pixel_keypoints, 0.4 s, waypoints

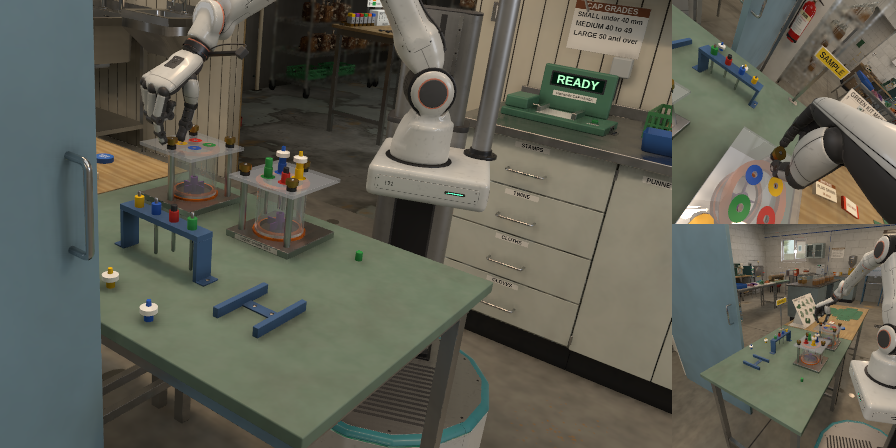R -383 -208 1572, -13 92 38, -60 24 -77, 16, tips 22 41 176, 22 93 177, 10 64 99, -14 59 88, -31 58 80. Base. Camera 611, 11 -92 -37

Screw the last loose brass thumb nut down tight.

R338290500339366497332368504t479511500i520490500m500500499r500500500l500500499 B500500500
